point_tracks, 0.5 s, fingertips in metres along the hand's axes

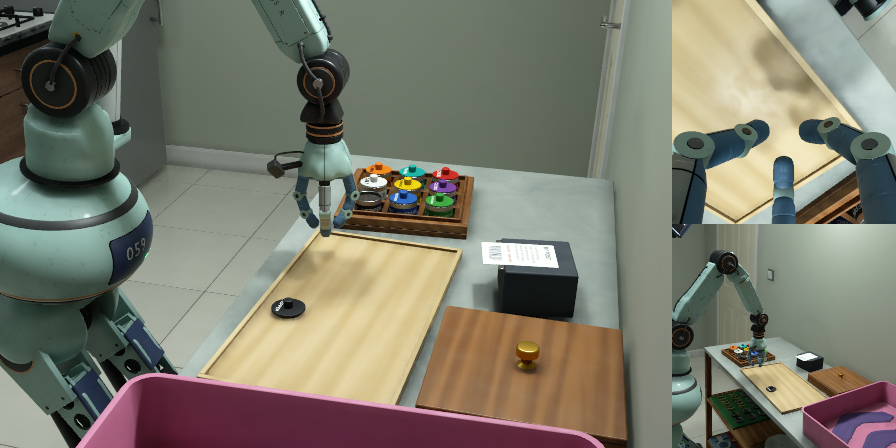R -17 -2 1422, 1 90 43, 1 -43 90, 28, tips 0 -22 147, 19 11 147, -19 11 146. Base. Camera 1484, 0 -91 -42
0: (324.0, 154.5, 1.371)
1: (324.7, 227.9, 1.401)
2: (325.3, 215.5, 1.444)
3 thumb: (0.000, -0.022, 0.147)
4 index: (0.019, 0.011, 0.147)
5 middle: (-0.019, 0.011, 0.146)
base: (0.000, 0.000, 0.000)

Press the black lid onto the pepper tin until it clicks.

0: (296.0, 184.8, 1.265)
1: (296.5, 263.7, 1.294)
2: (299.4, 249.5, 1.338)
